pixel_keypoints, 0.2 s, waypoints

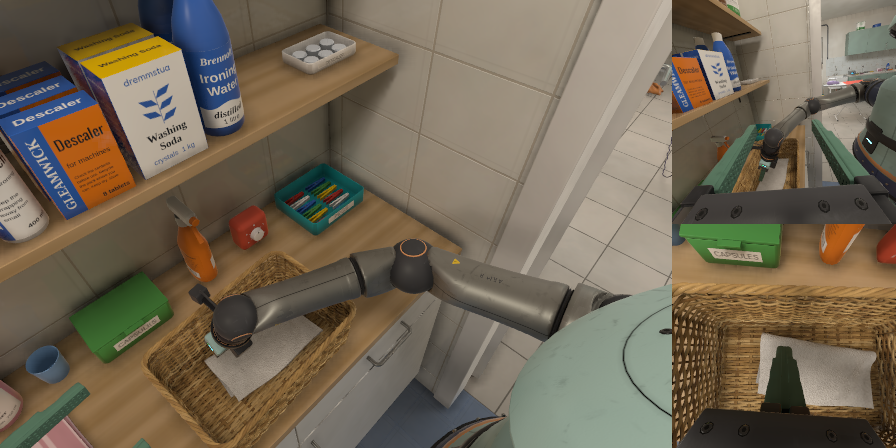R -217 237 826, -29 42 86, 70 -52 49, 0. L -216 187 389, 54 -56 62, 84 42 -35, 80. Camera 1725, -1 -68 -73

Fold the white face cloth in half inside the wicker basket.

R406648488394673489402663489 L135918500
